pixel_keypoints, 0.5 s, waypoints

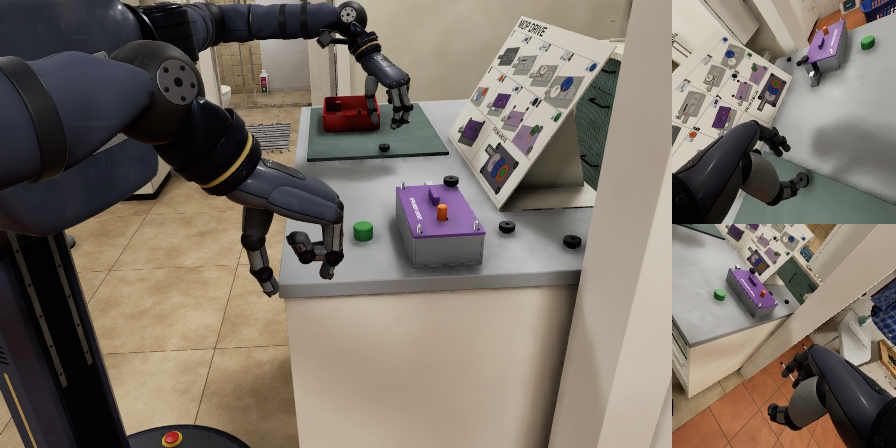R -36 49 528, 4 89 45, 90 -23 36, 27, tips 15 17 124, 15 75 125, 6 43 74, -10 41 66, -21 39 59. L 105 -221 1144, 4 89 45, -74 -27 61, 40, tips 15 -19 124, 23 -74 125, 6 -75 125, -10 -40 66, -21 -39 59. Base. Camera 1286, -4 -89 -45

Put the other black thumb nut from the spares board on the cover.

R454401500444582502484566499t500500500i500500500m500500500l500499499 L546281526535362522557367528t500500500m500500500r500500500l500500500 B500500500
